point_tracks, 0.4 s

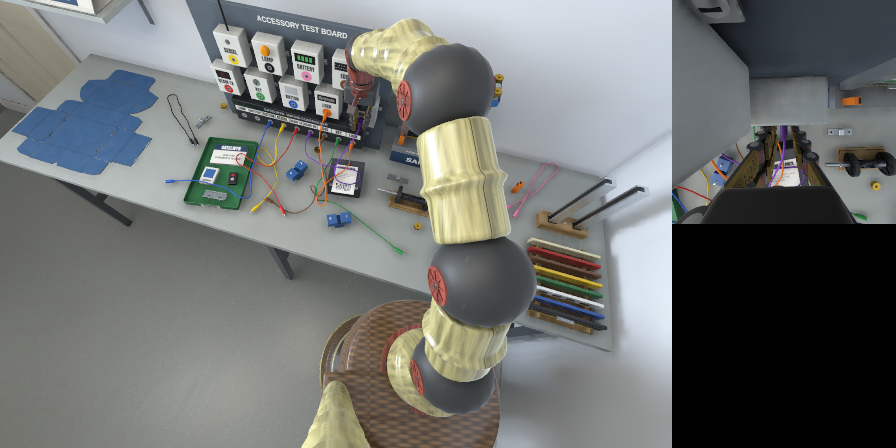R 80 -333 949, 6 26 96, 95 27 -13, 22. Base. Camera 909, 0 -43 -90
0: (360.2, 97.0, 0.833)
1: (352.9, 120.5, 0.951)
2: (365.3, 123.4, 0.946)
base: (0.000, 0.000, 0.000)

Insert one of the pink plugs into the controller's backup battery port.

0: (361.8, 97.4, 0.799)
1: (353.5, 121.7, 0.917)
2: (366.5, 124.4, 0.912)
